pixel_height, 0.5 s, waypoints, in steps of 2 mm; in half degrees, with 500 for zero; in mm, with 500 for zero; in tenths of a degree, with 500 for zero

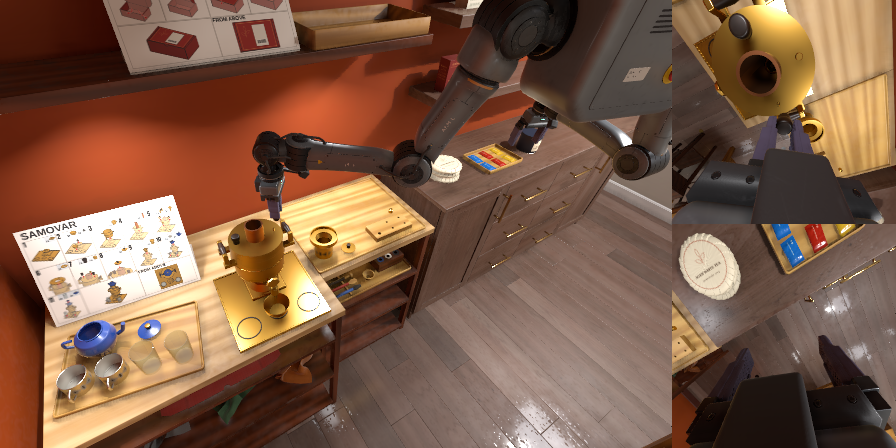R 731 624 1184, -4 99 15, 98 0 21, 94. L -159 658 778, 1 100 1, 7 -1 100, 22. Base. Camera 1732, 2 67 74, 100 -3 0

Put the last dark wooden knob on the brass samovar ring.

R523139554500500500500 L271215531499495500491 B500500500
